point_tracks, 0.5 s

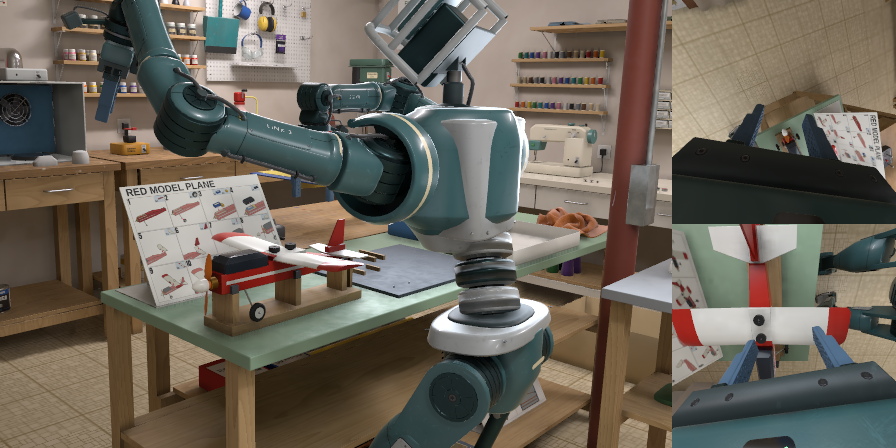R -51 -66 1553, -3 98 21, 85 13 -51, 77. L -396 -196 1216, -34 89 32, -17 -39 91, 55. Base. Camera 517, 2 -98 -19
0: (312.9, 137.8, 1.528)
1: (293.9, 190.3, 1.578)
2: (330.5, 195.1, 1.528)
10: (121.0, 41.0, 1.178)
11: (106.9, 103.6, 1.250)
12: (101.3, 114.1, 1.182)
base: (0.000, 0.000, 0.000)

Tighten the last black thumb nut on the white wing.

0: (315.7, 133.4, 1.521)
1: (296.4, 186.4, 1.570)
2: (333.4, 190.9, 1.521)
10: (120.9, 41.2, 1.178)
11: (106.8, 103.7, 1.250)
12: (101.2, 114.2, 1.182)
